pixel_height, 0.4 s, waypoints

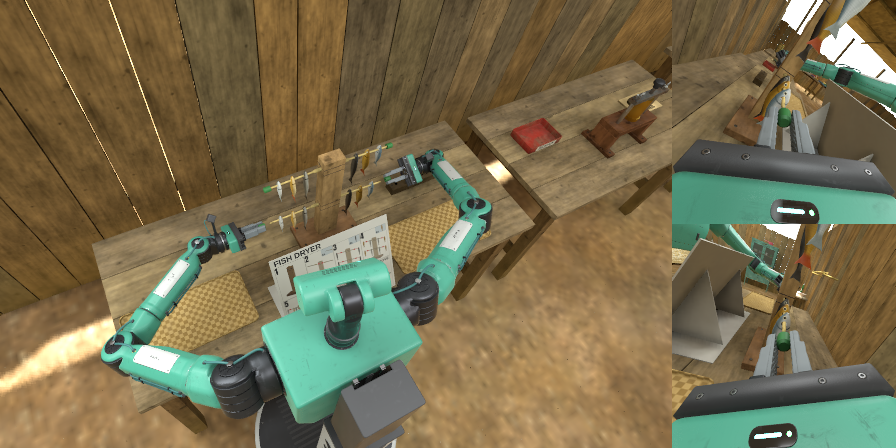R 292 1287 1048, -88 0 -47, -40 -50 77, 16. L -156 1287 812, 88 0 47, 42 -42 -80, 17. Base. Camera 1481, 6 84 54, 100 -8 0

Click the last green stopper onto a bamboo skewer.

R382179193501500499484 L266224193500500499483 B500500500
